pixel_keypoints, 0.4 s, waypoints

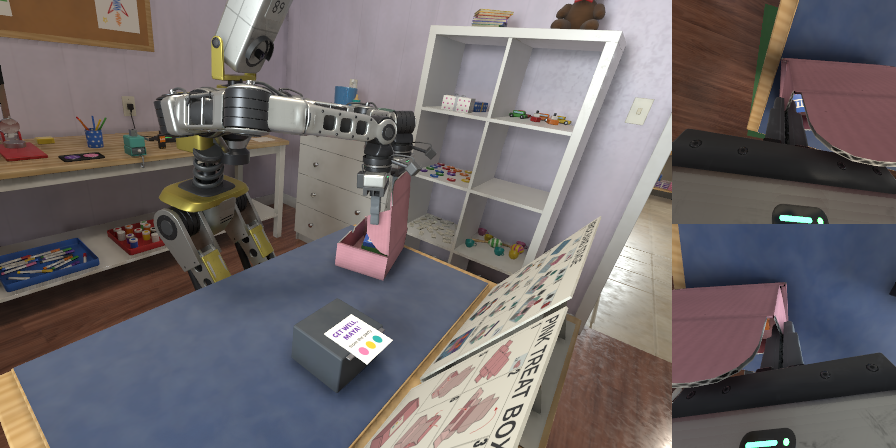R 95 -13 856, 0 93 37, -24 36 -90, 2. L 178 -81 1032, -1 93 37, -55 31 -78, 2. Base. Camera 494, 11 -91 -41

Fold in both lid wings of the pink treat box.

R516423547529491522527494532 L540405526549466514550464508 B500500500
